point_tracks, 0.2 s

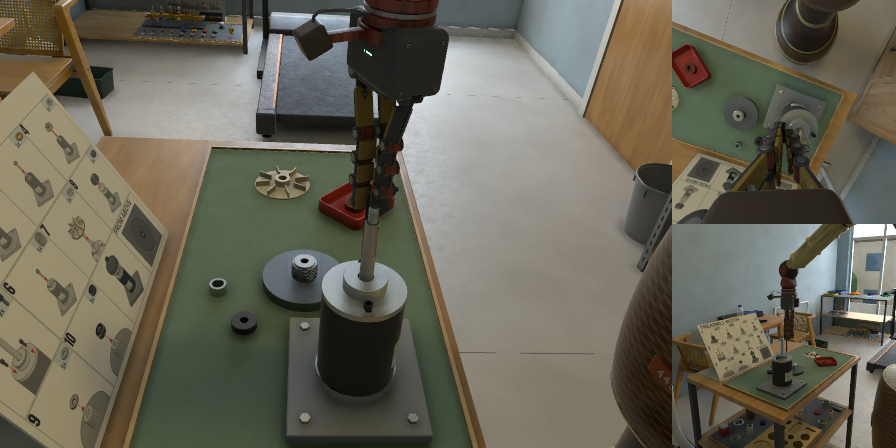R 42 -32 603, -7 82 57, 43 54 -72, 4. Base. Camera 568, 6 -82 -57
0: (389.4, 81.5, 0.534)
1: (370.0, 186.6, 0.611)
2: (380.9, 198.1, 0.594)
base: (0.000, 0.000, 0.000)

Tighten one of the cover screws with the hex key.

0: (388.8, 80.0, 0.534)
1: (369.8, 186.3, 0.609)
2: (380.4, 195.8, 0.596)
